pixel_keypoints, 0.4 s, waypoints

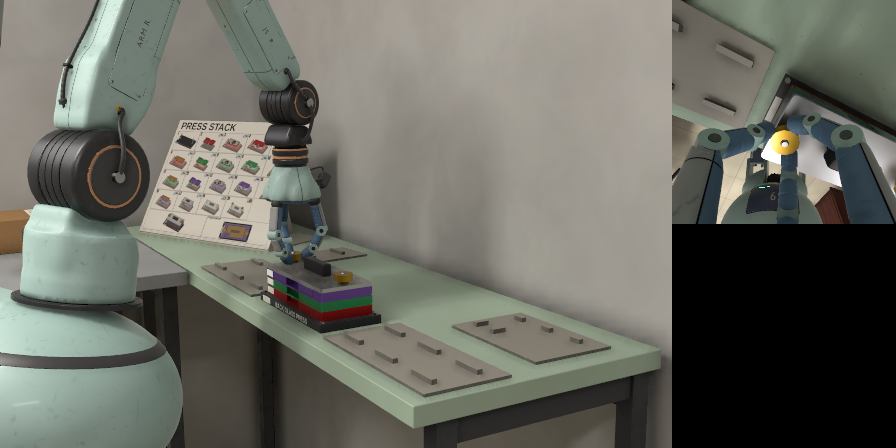R -72 50 1428, 2 98 17, 41 15 -90, 23, tips 0 -19 145, 19 1 145, -14 15 146. Base. Camera 374, -2 -98 -17

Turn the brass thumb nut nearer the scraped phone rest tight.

R455437499450538504463547493t500490501i508508501m490502501 B500500500
